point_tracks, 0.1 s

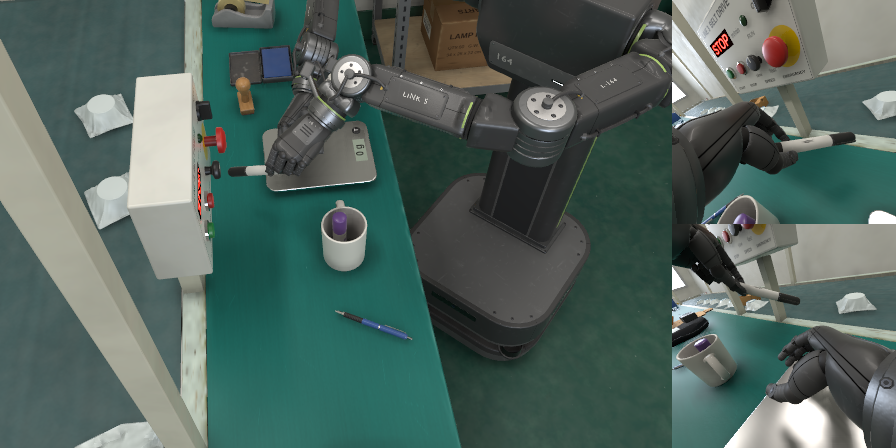R -54 -136 1276, 38 92 3, -89 37 -26, 36, tips 13 15 104, 18 63 106, 3 63 105, -10 64 102, -23 65 92. L -101 -94 1126, -40 55 73, 55 -50 67, 5, tips 13 -27 104, 13 -52 104, 6 -38 53, -8 -36 47, -18 -35 43. Camera 1025, -1 -59 -81
0: (282.9, 93.8, 1.272)
1: (319.8, 147.0, 1.283)
2: (293.6, 157.0, 1.268)
3: (0.013, 0.015, 0.104)
4: (0.018, 0.063, 0.106)
5: (0.003, 0.063, 0.105)
6: (-0.010, 0.064, 0.102)
7: (-0.023, 0.065, 0.092)
10: (301.0, 120.2, 1.038)
11: (280.1, 164.0, 1.135)
12: (271.0, 170.6, 1.118)
13: (0.013, -0.027, 0.104)
14: (0.013, -0.052, 0.104)
15: (0.006, -0.038, 0.053)
16: (-0.008, -0.036, 0.047)
17: (-0.018, -0.035, 0.043)

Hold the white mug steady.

0: (289.2, 102.5, 1.254)
1: (326.4, 156.5, 1.265)
2: (300.1, 166.7, 1.251)
4: (0.018, 0.063, 0.105)
10: (301.9, 101.0, 1.007)
11: (286.0, 154.8, 1.098)
12: (277.3, 158.8, 1.085)
13: (0.014, -0.035, 0.101)
14: (0.014, -0.044, 0.102)
16: (-0.009, -0.035, 0.047)
17: (-0.018, -0.034, 0.044)
